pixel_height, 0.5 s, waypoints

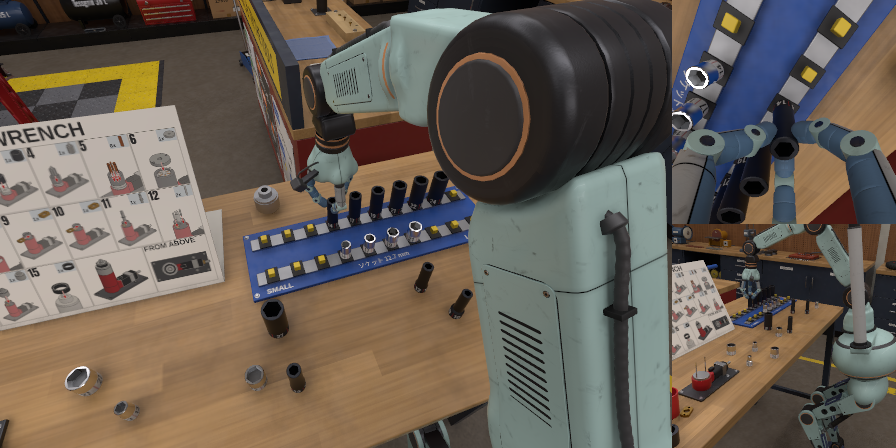R -7 483 478, -1 100 2, -34 -2 94, 15, tips 0 -15 145, 14 8 145, -14 8 145. Base. Camera 565, 0 75 66, 100 0 0

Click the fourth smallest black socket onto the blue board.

R320200116499497499519t500487500i511507501m489507501 B500500500
